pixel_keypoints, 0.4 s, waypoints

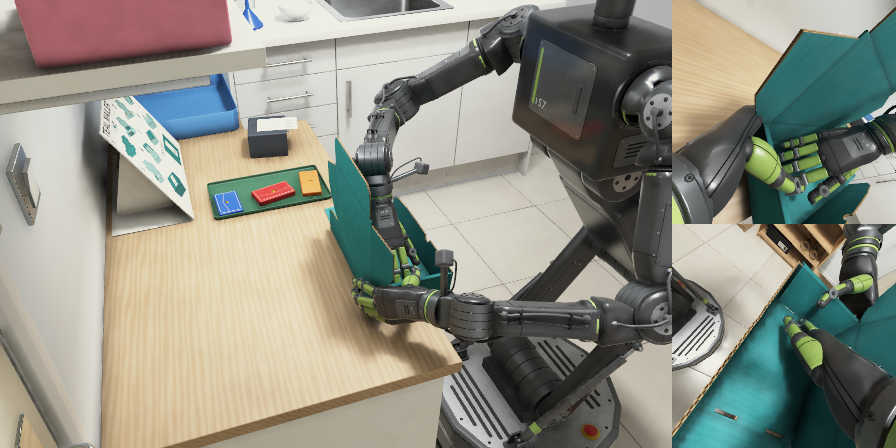R 107 71 1213, -6 64 77, 27 75 -60, 30, tips 55 104 74, 27 143 97, 5 155 100, -18 145 98, -39 121 88. L 97 103 1090, -9 -31 95, 97 -26 1, 96, tips 14 8 123, 21 -106 124, 4 -107 125, -12 -107 121, -28 -105 102. Base. Camera 1589, -3 -81 -59

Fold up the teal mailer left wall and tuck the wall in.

R556500504544538503551563507t500500500i500500500m499494505l499502497 L561619501577567501520590501t498499500i500500500m500500500r500500500l500500500 B500500500
